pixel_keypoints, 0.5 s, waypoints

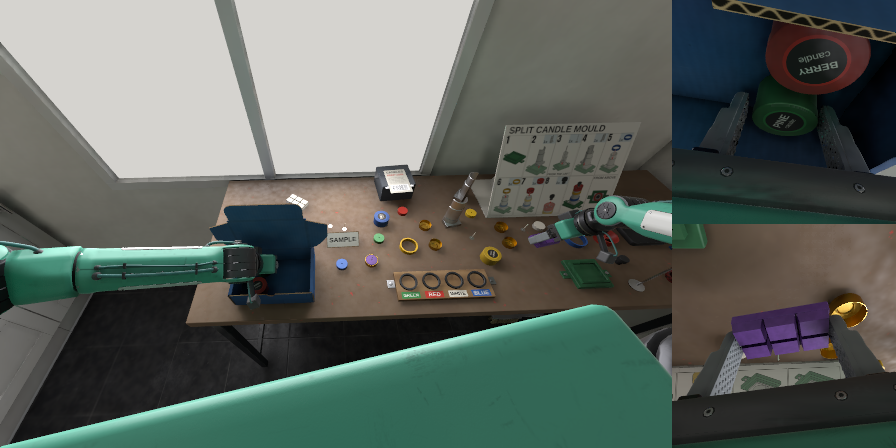R 629 40 785, -8 32 94, -97 19 -14, 74. L -213 122 769, -1 18 98, -100 3 -2, 60. Base. Head -12 52. Camera 709, 0 -61 -79

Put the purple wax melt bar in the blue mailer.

R710502455688517460663524463 L403549389405557407435554404 B500500500 E500500
